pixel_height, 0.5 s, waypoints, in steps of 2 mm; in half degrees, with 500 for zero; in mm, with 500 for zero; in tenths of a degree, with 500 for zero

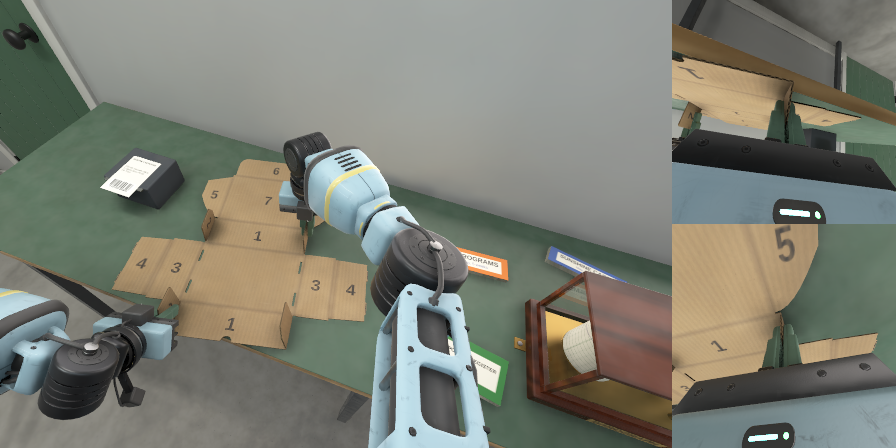R -27 606 428, -1 99 -11, 99 0 -10, 2. L -279 610 228, 7 72 69, -99 0 11, 2. Base. Camera 1500, 5 80 59, 100 -6 0

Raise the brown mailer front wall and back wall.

R305231456551499496498 L170300451448499506498 B500500500
